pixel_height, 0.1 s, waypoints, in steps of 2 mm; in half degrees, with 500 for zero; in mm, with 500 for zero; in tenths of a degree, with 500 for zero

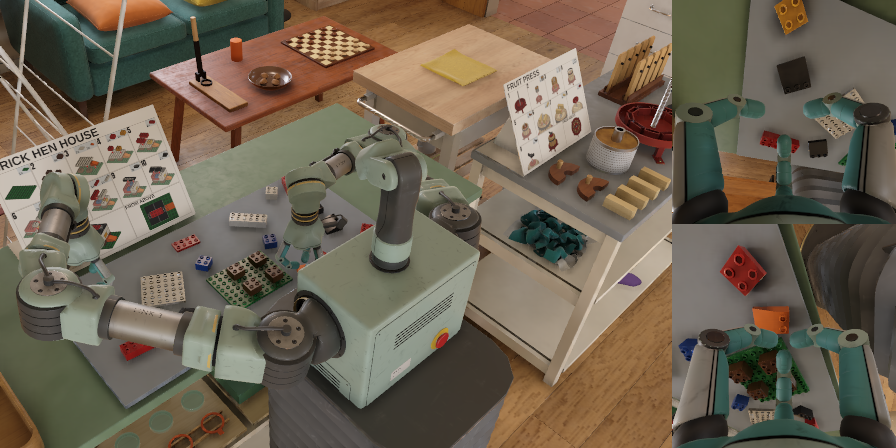R -18 1069 1087, 0 100 0, -19 0 -98, 16, tips 0 -16 133, 14 8 132, -14 8 132. L -465 1014 957, 1 100 0, 1 0 100, 46, tips 0 32 132, 27 -16 133, -27 -15 132. Base. Camera 1965, 4 65 76, 100 -6 0

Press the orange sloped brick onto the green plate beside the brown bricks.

R303265448500500500501t500500500i500500500m500500500 L089281476t500500501i500500500m500499501 B500500501
